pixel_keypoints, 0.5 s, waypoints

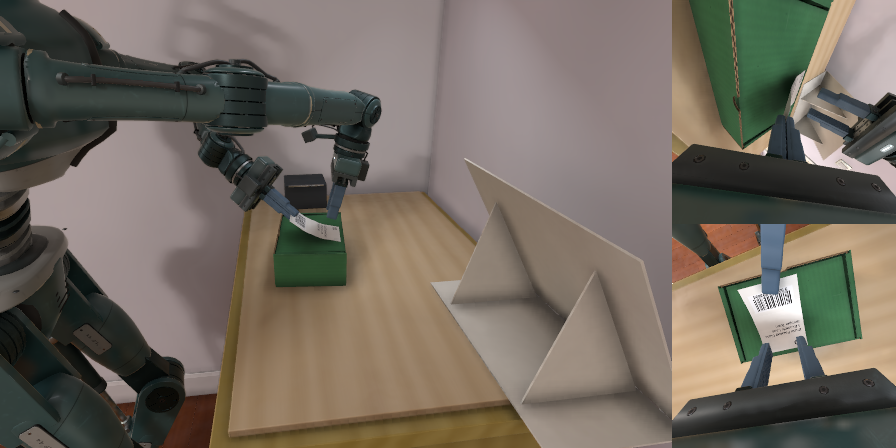R -7 -31 887, -26 89 37, -3 -39 92, 35. L -93 -22 890, 76 64 -6, 60 -74 -29, 0. Base. Camera 1237, 0 -92 -39

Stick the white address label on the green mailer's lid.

R506429515492516515491501514 L409446512454493510448507512 B500500500
